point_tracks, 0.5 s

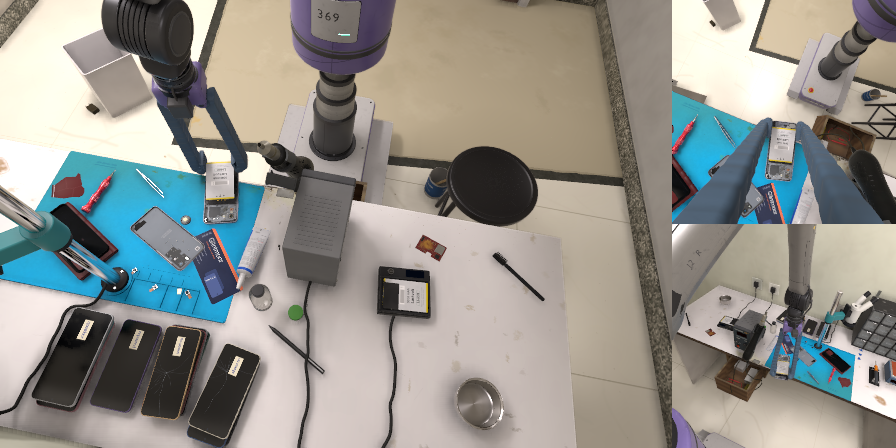R -271 -146 919, -6 29 96, 100 -6 8, 61. Camera 815, 5 -44 -90
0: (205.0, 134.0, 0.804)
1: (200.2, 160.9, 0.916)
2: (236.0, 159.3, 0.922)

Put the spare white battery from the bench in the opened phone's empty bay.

0: (206.3, 136.8, 0.812)
1: (202.5, 163.2, 0.923)
2: (235.9, 161.6, 0.930)
